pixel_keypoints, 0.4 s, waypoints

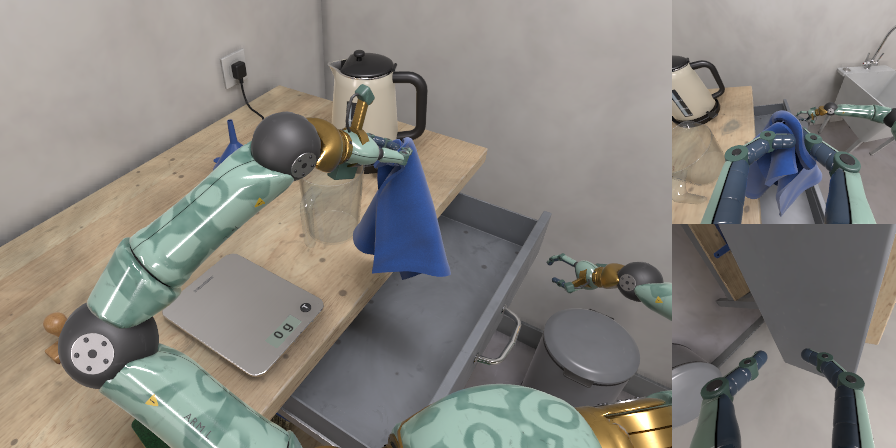R 436 95 970, -43 -1 91, -33 -93 -17, 26, tips 0 -19 96, 0 18 97. L 75 -94 590, 71 -11 69, 65 48 -59, 0, tips 0 13 96, 0 3 86. Camera 783, -3 -75 -66

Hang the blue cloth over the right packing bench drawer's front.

R771579500719587501712552499t500500500i500500500 L608431554685441509674428512t500468475i500522484
